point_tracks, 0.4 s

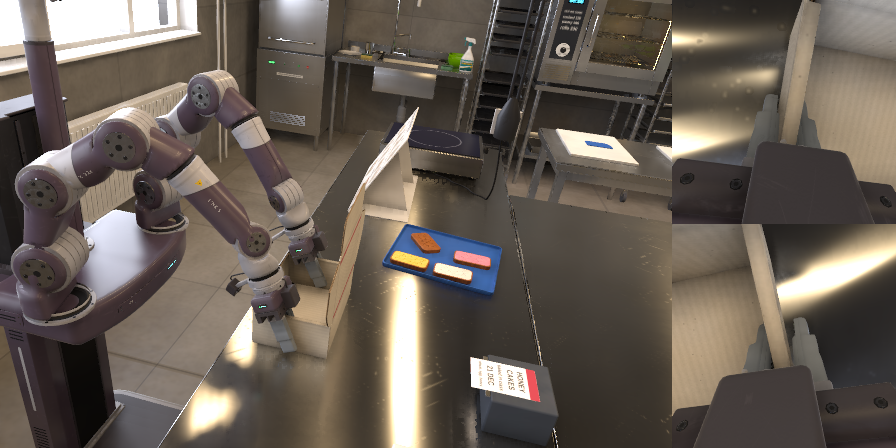R -89 233 997, 31 91 27, -25 35 -90, 20. L -35 132 1199, 35 87 34, -23 43 -87, 13. Base. Camera 691, 9 -89 -46
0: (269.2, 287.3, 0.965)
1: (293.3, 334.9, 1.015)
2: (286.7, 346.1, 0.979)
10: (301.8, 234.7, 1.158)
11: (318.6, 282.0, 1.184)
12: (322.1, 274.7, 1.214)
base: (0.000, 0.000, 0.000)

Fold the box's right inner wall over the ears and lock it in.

0: (269.1, 291.5, 0.968)
1: (293.5, 338.5, 1.018)
2: (287.0, 349.7, 0.983)
10: (302.0, 235.3, 1.161)
11: (319.8, 280.9, 1.193)
12: (321.9, 276.4, 1.211)
